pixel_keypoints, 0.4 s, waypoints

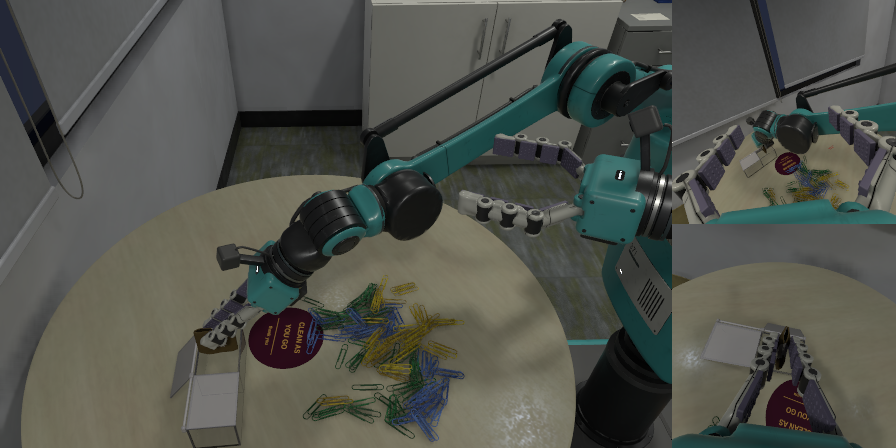R -176 154 742, -67 61 42, -9 -63 77, 17. L 158 -60 566, -87 -25 43, 49 -56 67, 116. Camera 703, -1 -76 -65

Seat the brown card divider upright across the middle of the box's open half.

R431595510380676512381650507 L757454500657377500620467500
